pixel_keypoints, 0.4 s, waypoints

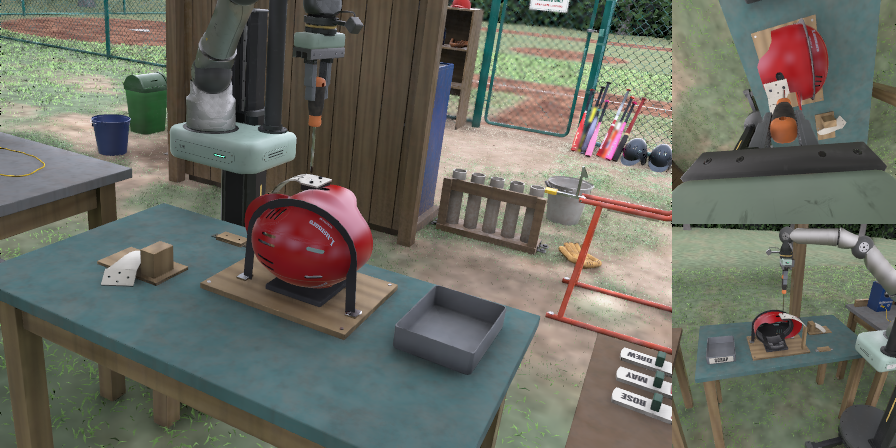R -40 -269 1283, -8 93 37, -60 25 -76, 31. Base. Camera 656, 8 -93 -37

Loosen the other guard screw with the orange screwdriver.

R484214500486303497473306503 B500500500
